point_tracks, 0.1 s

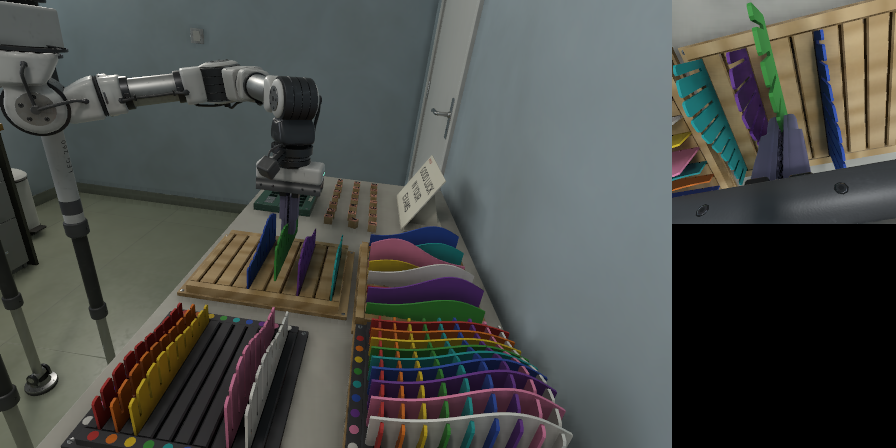R -87 4 674, -10 90 42, -99 -13 5, 2. Base. Camera 397, 10 -90 -43
0: (290.5, 161.6, 0.623)
1: (293.6, 225.9, 0.674)
2: (281.7, 224.3, 0.675)
base: (0.000, 0.000, 0.000)

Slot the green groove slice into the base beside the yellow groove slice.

0: (273.7, 162.2, 0.567)
1: (277.7, 232.2, 0.617)
2: (265.9, 230.6, 0.618)
